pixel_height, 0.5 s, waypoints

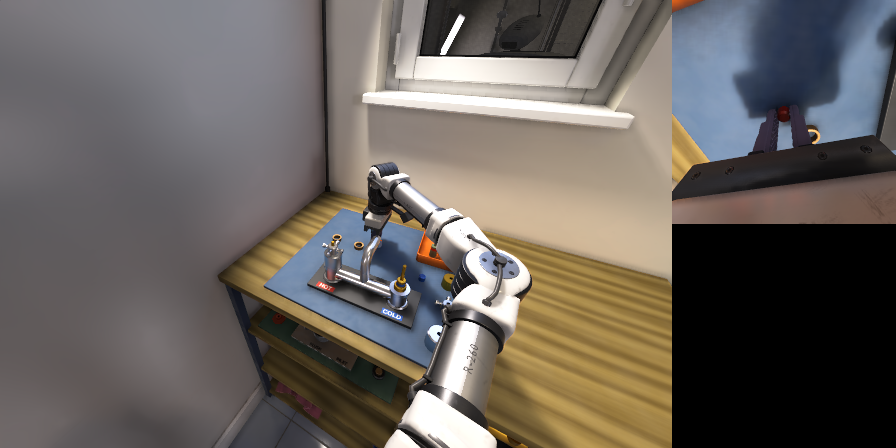R 124 502 611, -1 100 0, -46 0 -89, 18. Base. Camera 527, 0 58 82, 100 0 0

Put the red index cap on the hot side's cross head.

R374237046500491500482 B500500500
